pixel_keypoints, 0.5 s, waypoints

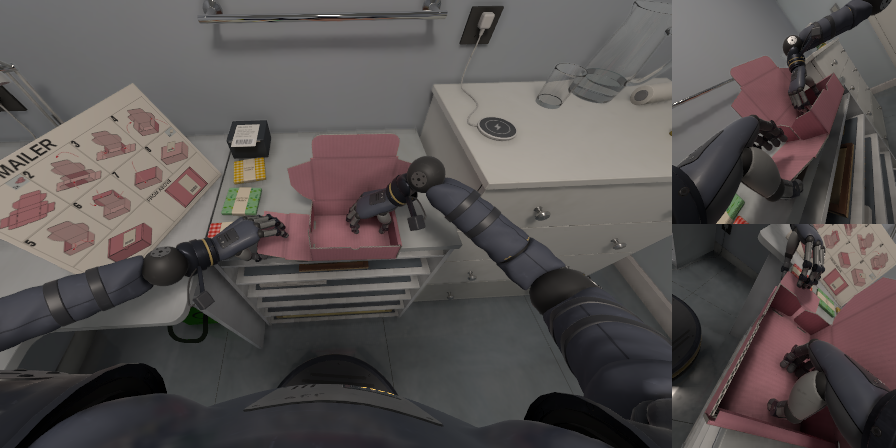R 89 14 667, 7 55 83, -99 -5 12, 51, tips 15 14 124, 21 80 125, 4 80 125, -13 79 122, -28 82 109. L -155 50 612, 44 20 88, -66 73 17, 62, tips 16 -7 124, 21 -85 126, 4 -84 125, -12 -85 121, -28 -87 109. Base. Camera 1355, 0 -57 -82

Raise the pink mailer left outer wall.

R533469510546511506518509509t501500500i501507500m500500500r500500500l500500500 L400493439429529447450495449t498497500i500500500m500500500r500500500l500500500 B500500500
